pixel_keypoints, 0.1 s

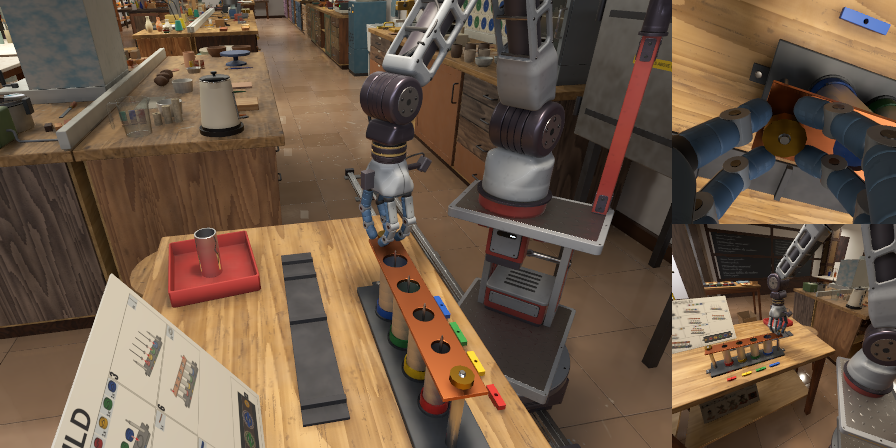R 94 16 839, 2 87 48, 50 41 -76, 14, tips 18 -15 147, 18 15 147, -18 15 147, -18 -14 147. Base. Camera 572, -2 -87 -48

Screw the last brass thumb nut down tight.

R551423500540508494557515506t500500500i500500500m500500500r500500500 B500500500
